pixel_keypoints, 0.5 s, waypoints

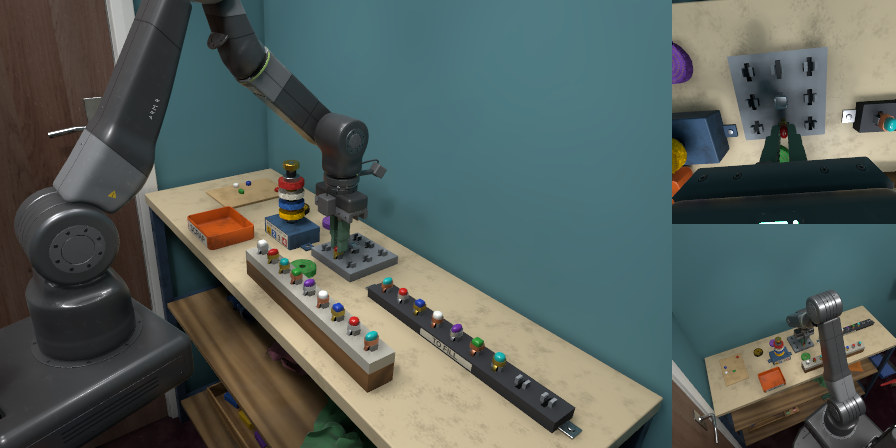R 7 41 1048, -3 90 43, 61 36 -71, 10. Base. Camera 541, 3 -90 -43

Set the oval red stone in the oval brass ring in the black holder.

R505419481501501479507507486 B500500500
